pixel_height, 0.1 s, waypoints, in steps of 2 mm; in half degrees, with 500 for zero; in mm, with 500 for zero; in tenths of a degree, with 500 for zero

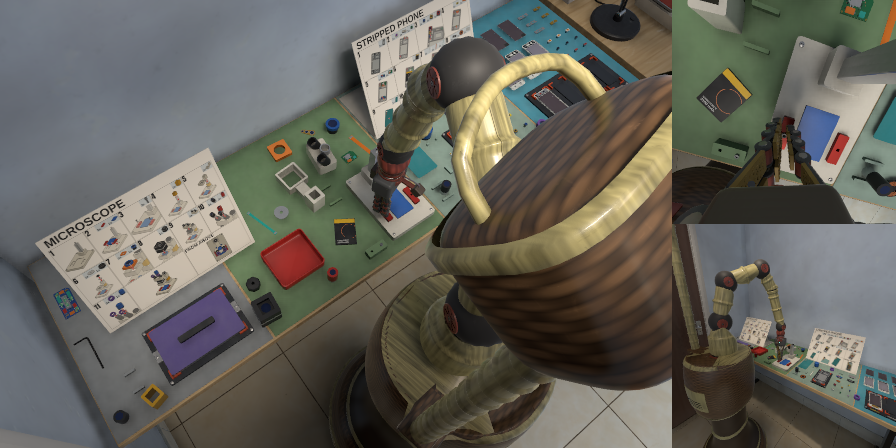R 164 1242 695, 0 100 0, 55 0 84, 6. Base. Camera 2092, 3 89 46, 100 -3 0

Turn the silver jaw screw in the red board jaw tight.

R384205425500613500494 B500501500
